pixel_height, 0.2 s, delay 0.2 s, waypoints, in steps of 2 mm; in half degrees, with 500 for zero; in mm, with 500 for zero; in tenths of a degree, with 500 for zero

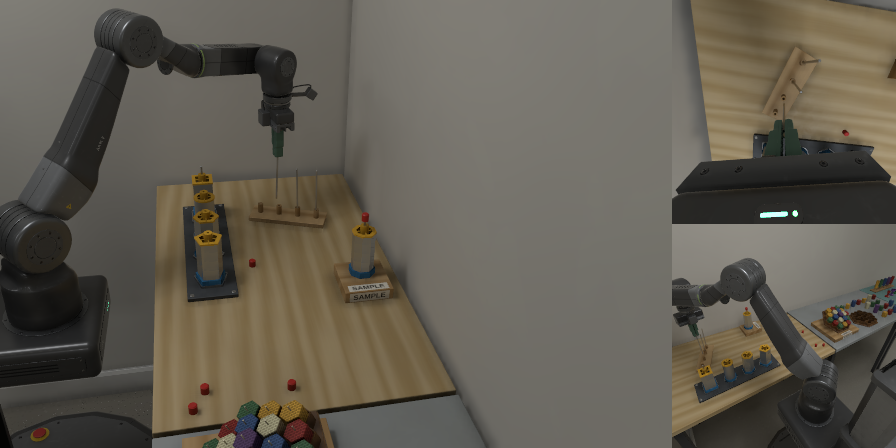R -122 678 1519, 0 100 0, 43 0 -90, 3. Base. Camera 1672, 2 50 86, 100 -4 0

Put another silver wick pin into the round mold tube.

R251137522501500500497 B500500500
